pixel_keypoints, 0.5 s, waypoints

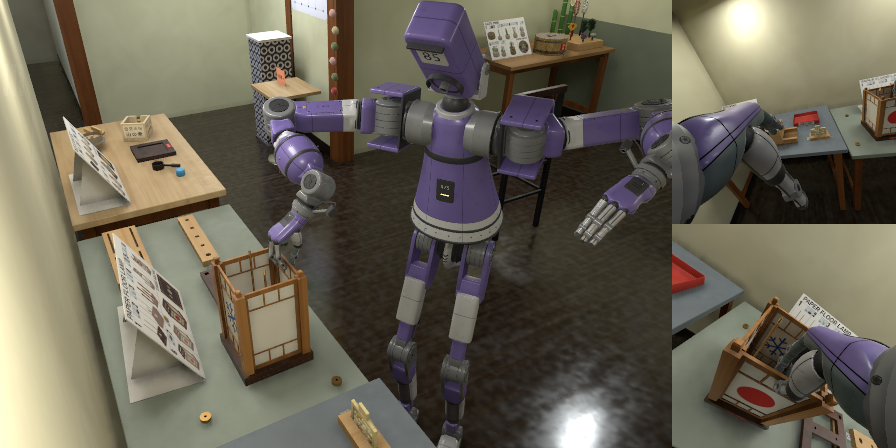R -129 102 1453, 1 87 49, -89 23 -40, 9, tips 15 34 124, 25 58 126, 6 58 125, -10 42 56. L 535 10 1158, -40 76 50, 65 -15 75, 96, tips 15 12 123, 21 -106 124, 4 -106 125, -13 -107 122. Base. Camera 1095, -2 -86 -51

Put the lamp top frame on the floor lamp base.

R439451490449510492434516489t500493500i499508500m500507500r500498509 L790438500 B500500500
